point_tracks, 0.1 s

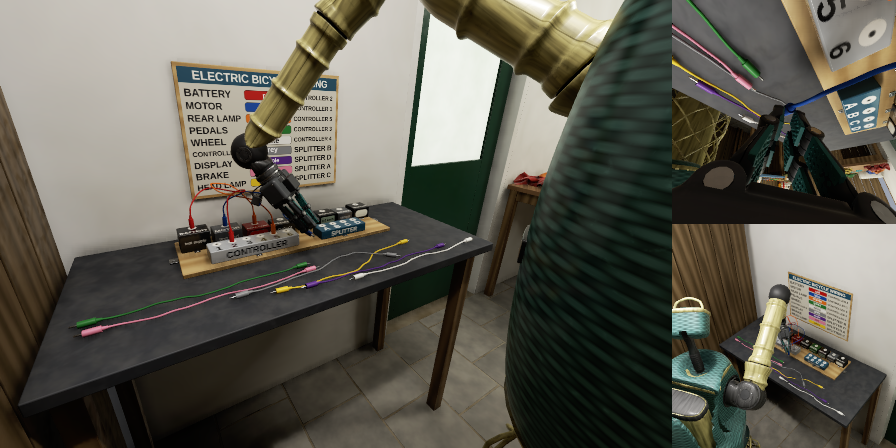R -77 -4 802, 58 75 32, 25 -54 80, 12. Base. Camera 408, 3 -93 -37
0: (277.6, 186.1, 0.763)
1: (304.3, 224.6, 0.789)
2: (308.1, 218.2, 0.815)
base: (0.000, 0.000, 0.000)

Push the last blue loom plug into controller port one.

0: (268.0, 185.0, 0.729)
1: (292.0, 226.3, 0.767)
2: (295.4, 222.0, 0.782)
